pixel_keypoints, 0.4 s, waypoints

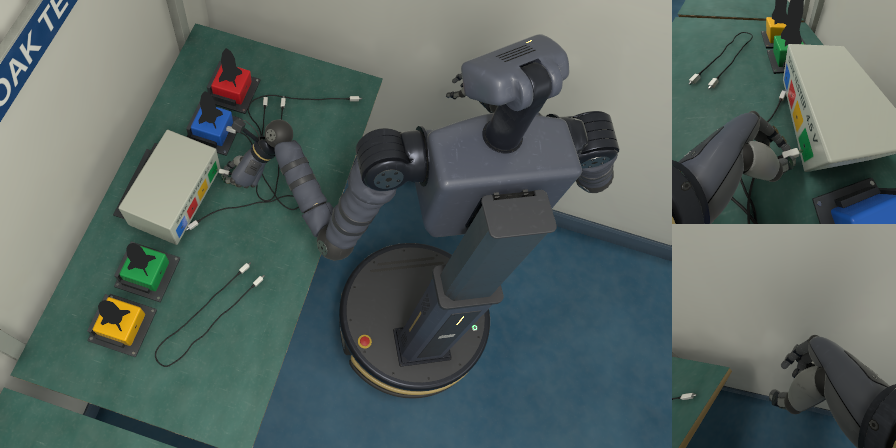R 331 -385 1819, -64 8 77, 37 -84 40, 23, tips 15 21 125, 15 73 125, 6 44 74, -10 40 66, -21 40 59. L -300 -142 1774, -59 -3 81, 28 -95 16, 0, tips 17 -35 124, 17 -57 125, 7 -45 62, -10 -44 56, -22 -42 51. Base. Camera 1635, 5 -40 -91

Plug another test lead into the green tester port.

R650279500t500500500i500500500m500500500r500500500l500500500 L408423496390422497389428498t500486496i502515494m500500500r500500499l501501500 B500500500
